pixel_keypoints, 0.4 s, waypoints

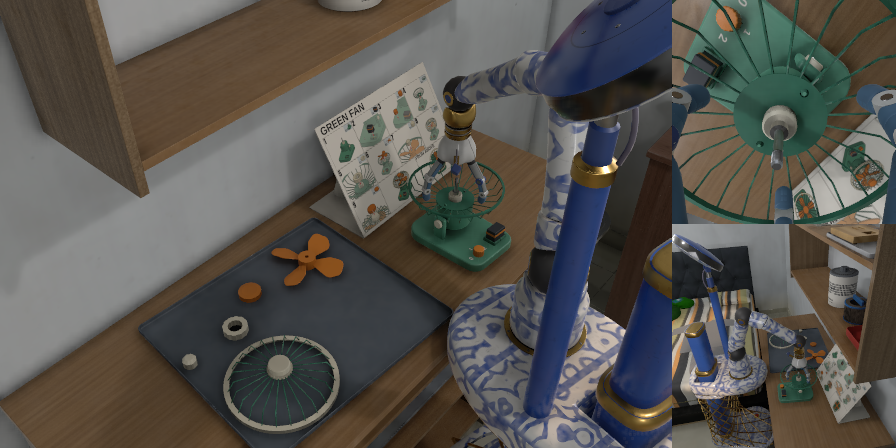R 280 -87 1680, 5 76 65, -78 -37 51, 127, tips 0 -72 147, 62 36 147, -62 35 147. Base. Camera 1190, -4 -76 -65

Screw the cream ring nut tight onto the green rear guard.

R599367467622445474574421463t500507500i485491500m517491500 B500500500
